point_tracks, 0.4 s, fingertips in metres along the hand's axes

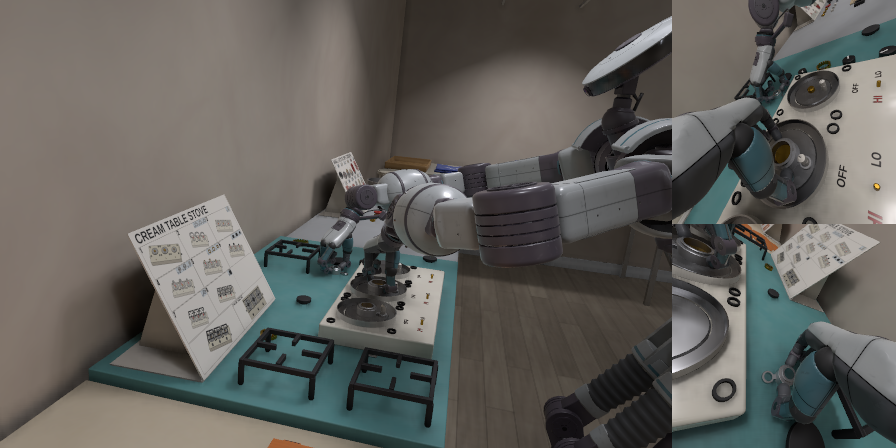R -6 148 1607, -9 97 23, -69 10 -71, 17, tips 24 32 133, 25 85 135, 9 54 91. L 109 163 1358, -8 96 26, 49 26 -83, 34, tips 21 -20 140, 23 -94 140, 9 -56 78. Base. Camera 532, 8 -97 -24
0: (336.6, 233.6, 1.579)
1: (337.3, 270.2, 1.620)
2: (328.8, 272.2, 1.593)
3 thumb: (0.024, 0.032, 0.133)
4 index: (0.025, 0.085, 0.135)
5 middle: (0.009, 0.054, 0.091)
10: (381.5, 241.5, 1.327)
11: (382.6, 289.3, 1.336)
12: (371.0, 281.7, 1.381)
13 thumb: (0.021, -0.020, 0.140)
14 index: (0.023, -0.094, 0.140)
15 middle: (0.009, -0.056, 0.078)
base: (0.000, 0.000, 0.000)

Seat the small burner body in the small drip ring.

0: (337.1, 229.0, 1.575)
1: (335.9, 266.2, 1.610)
2: (331.3, 267.3, 1.595)
3 thumb: (0.024, 0.040, 0.131)
4 index: (0.027, 0.076, 0.132)
5 middle: (0.009, 0.053, 0.086)
10: (382.2, 233.8, 1.321)
11: (383.5, 282.0, 1.329)
12: (371.5, 274.4, 1.375)
13 thumb: (0.023, -0.020, 0.140)
14 index: (0.024, -0.096, 0.141)
15 middle: (0.009, -0.054, 0.093)
